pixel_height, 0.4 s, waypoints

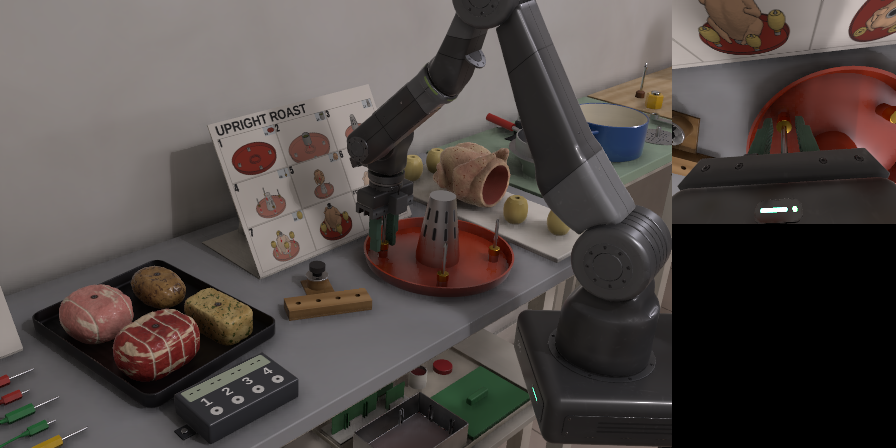R 109 726 1380, 1 100 0, 74 0 67, 32. Camera 763, 1 45 89, 100 -2 0

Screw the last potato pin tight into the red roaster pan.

R382240037500500500485
